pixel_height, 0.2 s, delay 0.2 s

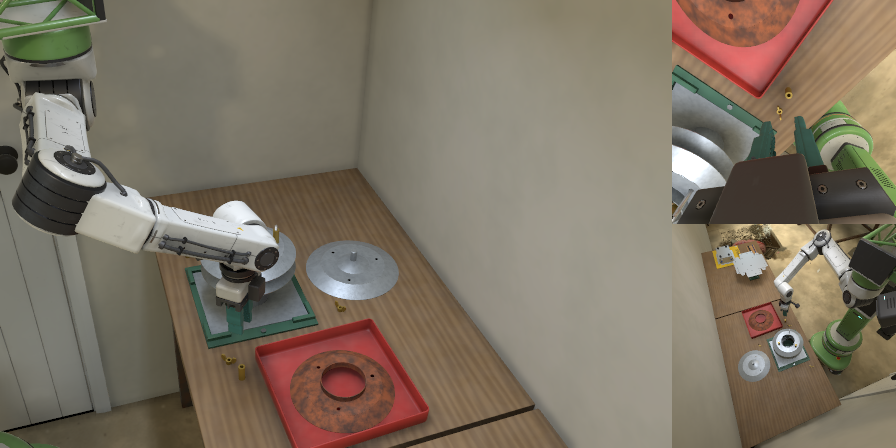R -128 903 927, -1 100 0, -32 0 -95, 27. Base. Camera 1044, 4 58 81, 100 -6 0

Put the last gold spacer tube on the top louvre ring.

R241353063500500500500 B500500500
